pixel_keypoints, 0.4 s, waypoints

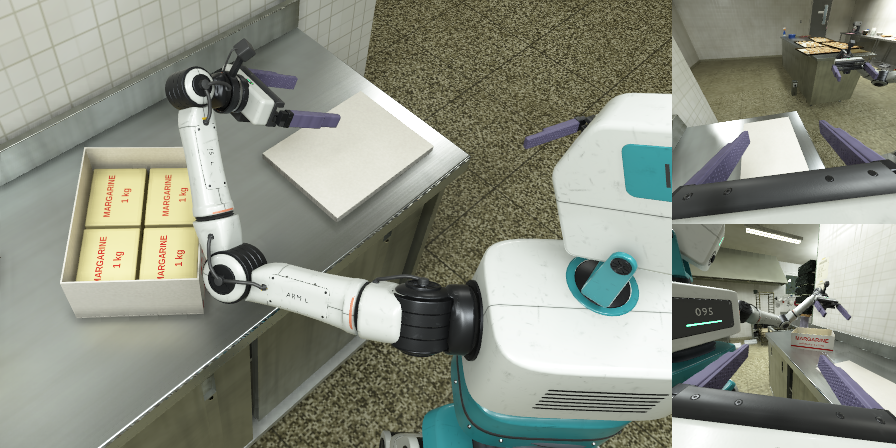R 404 -112 1240, -92 31 -24, -40 -68 62, 128. L -47 -228 1225, 70 -6 71, 59 61 -53, 128. Camera 2042, 9 -59 -81

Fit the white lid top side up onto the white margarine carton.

R766382500 L455343614516389614476329607
